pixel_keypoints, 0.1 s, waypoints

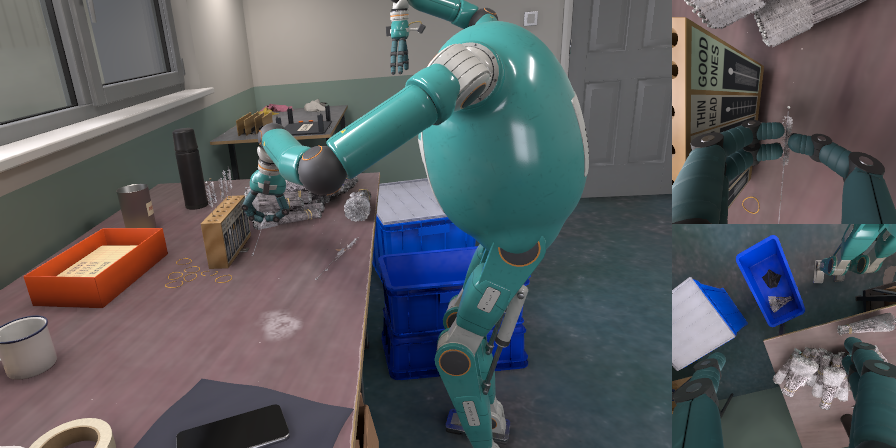R 219 -522 1726, 9 93 35, -32 36 -88, 126, tips 0 -75 146, 12 74 147, -12 74 147. L -190 -8 1361, -17 85 50, 98 17 6, 4, tips 0 13 129, 12 -8 130, -12 -8 130. Base. Camera 1273, -8 -93 -35

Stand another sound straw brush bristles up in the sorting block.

R563209500569263500559269500 L435416485427471495421470493t500494497i500504498m500504498 B500500500
